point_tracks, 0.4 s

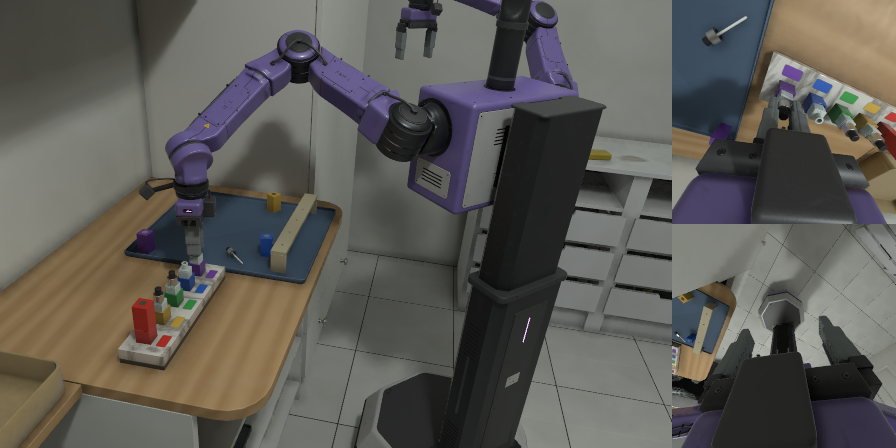R 223 -486 1588, -6 89 46, 84 -20 51, 94. L -300 47 1186, -6 89 46, 4 46 -89, 19. Base. Camera 704, 6 -89 -46
0: (418.7, 8.3, 1.533)
1: (397.5, 53.8, 1.560)
2: (428.1, 52.0, 1.617)
10: (191.0, 194.1, 1.131)
11: (192.5, 249.8, 1.169)
12: (195.9, 240.7, 1.203)
base: (0.000, 0.000, 0.000)

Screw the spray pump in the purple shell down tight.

0: (418.7, 8.3, 1.534)
1: (397.5, 53.9, 1.560)
2: (428.1, 52.0, 1.617)
10: (191.1, 194.1, 1.131)
11: (187.2, 246.8, 1.179)
12: (201.1, 243.7, 1.194)
